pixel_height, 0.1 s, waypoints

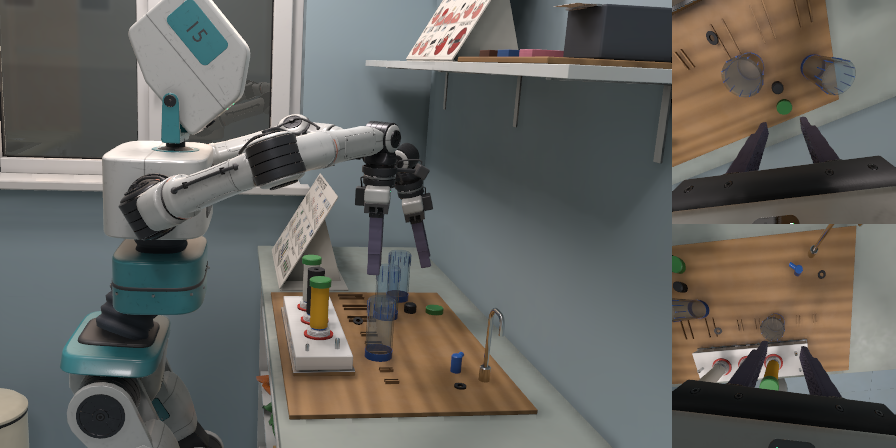R 97 398 1439, 0 100 0, -11 0 -99, 58. L 242 462 1756, 28 96 8, 9 -11 99, 58. Base. Camera 619, 1 22 98, 100 -5 0

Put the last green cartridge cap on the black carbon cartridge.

R373263221500502500500 L435280095489473495500 B500500500
